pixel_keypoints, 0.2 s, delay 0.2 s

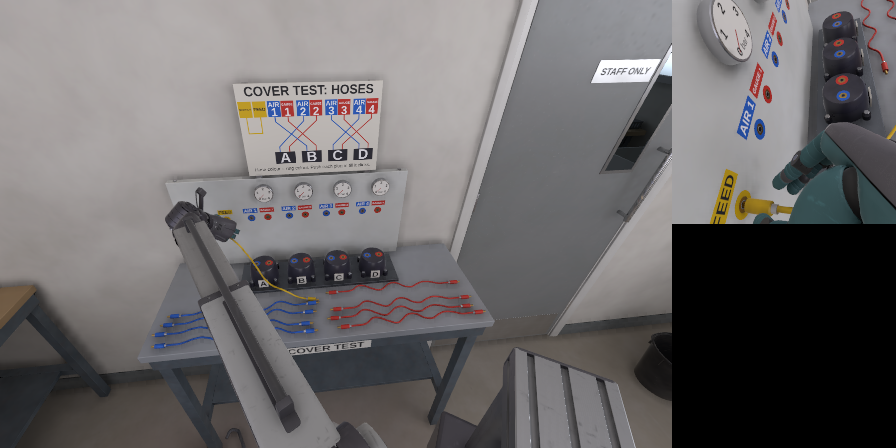R -395 0 1060, -35 -2 94, 88 34 34, 30, tips 21 27 122, 21 69 124, 4 74 123, -13 74 120, -23 60 106. Base. Head -64 35. Camera 1696, 0 -82 -58

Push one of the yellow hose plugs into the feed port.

R385515507381501507392507504t500500500i500500500m500499500r500500499l497511502 B500500500
